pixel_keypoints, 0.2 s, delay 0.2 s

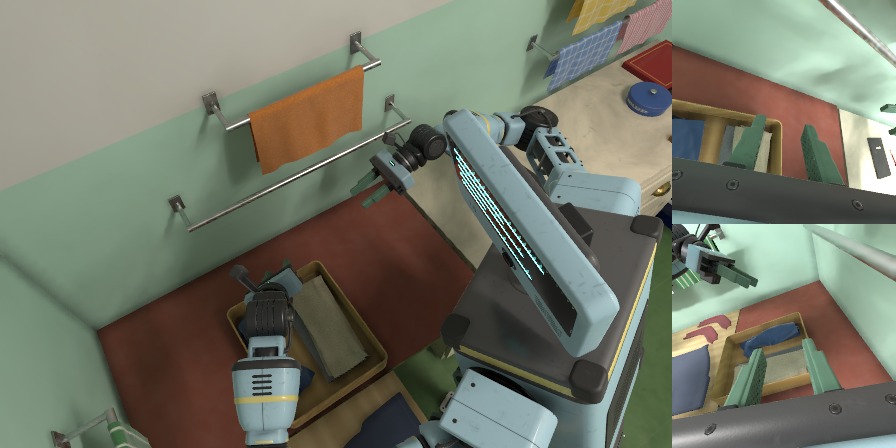R 60 -65 1154, -77 63 3, -50 -64 58, 41. L -128 103 1057, -2 -33 95, 83 -54 -17, 40. Base. Camera 1220, -3 -55 -83

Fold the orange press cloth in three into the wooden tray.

R577388484539438489528412488 L424593486445537477420548479 B500500500
